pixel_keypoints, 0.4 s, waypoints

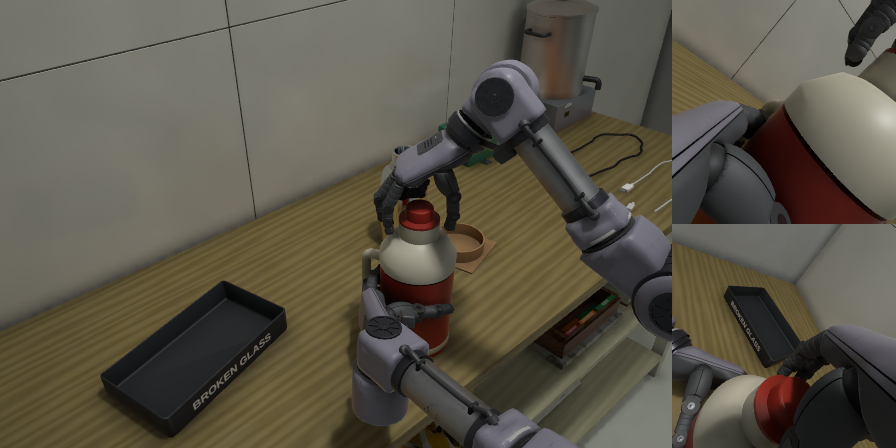R 122 -2 845, 4 83 56, -100 0 6, 72, tips 15 3 124, 24 90 126, 5 90 126, -11 40 66, -27 37 59. L 124 104 913, 71 -26 65, 69 38 -61, 96, tips 15 17 121, 26 -108 121, 5 -107 124, -16 -108 121, -39 -101 103. Base. Camera 1484, -4 -83 -56

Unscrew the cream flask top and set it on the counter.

R585387500604515468560479530t500500500i500500500m500500500r500500500l500500501 L525638499605621502551575499t501473506i505514504m501515501r498509502l491504501 B500500500
